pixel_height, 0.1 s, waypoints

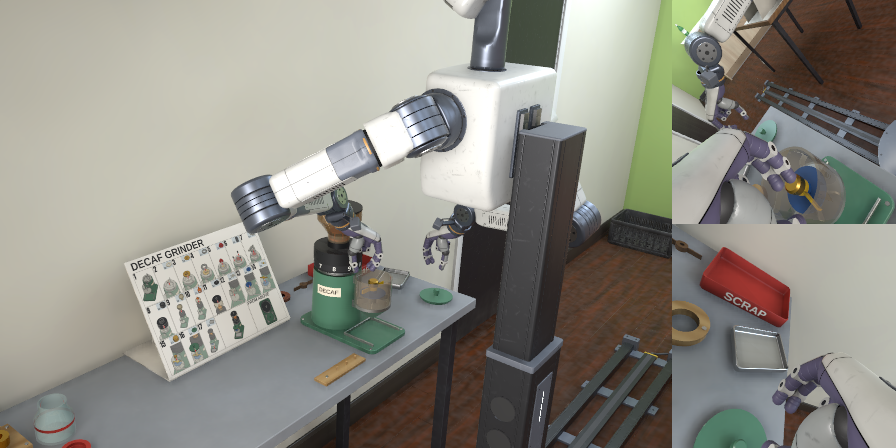R 323 849 1931, 0 100 0, -56 0 83, 34, tips 15 22 124, 24 71 125, 7 71 125, -10 40 66, -21 39 60. L 92 739 1645, -3 100 6, -88 0 -47, 30, tips 15 -24 124, 24 -69 125, 6 -69 125, -10 -40 64, -22 -39 56. Base. Camera 961, 1 36 93, 100 -3 0

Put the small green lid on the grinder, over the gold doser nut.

R436276072500518500501t500499500i500500500m500500500r500500499l500500498 L340264243500499500500t500500500i500499500m500500500r500500502l501500501 B500500500
